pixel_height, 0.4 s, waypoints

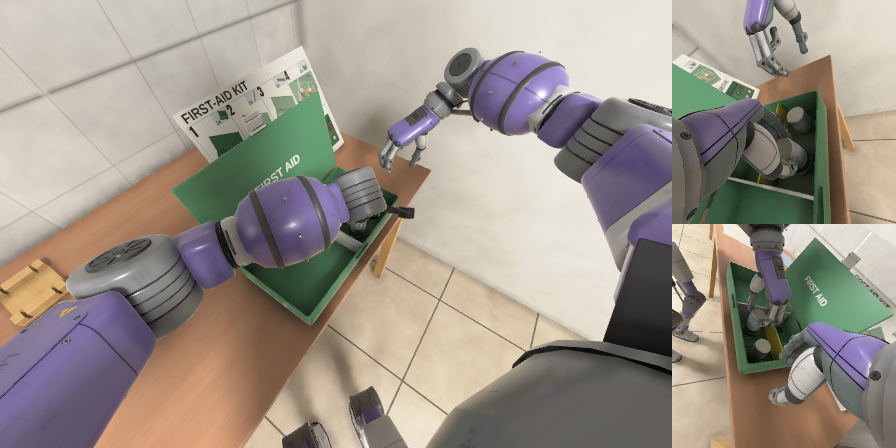R 164 424 481, 0 100 0, -97 0 -26, 49, tips 15 15 125, 24 78 126, 7 78 126, -10 40 66. L 56 474 354, -1 100 1, -8 1 -100, 33, tips 15 -21 124, 24 -69 125, 7 -70 125, -10 -43 55. Base. Head -25 55. Camera 546, 0 82 57, 100 0 0

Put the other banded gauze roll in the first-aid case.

R400163122500500500499t500500500i500500500m500500500r500500500 L358217066499500500485t501487497i499505499m500505498r500500500 B500500500 E501500
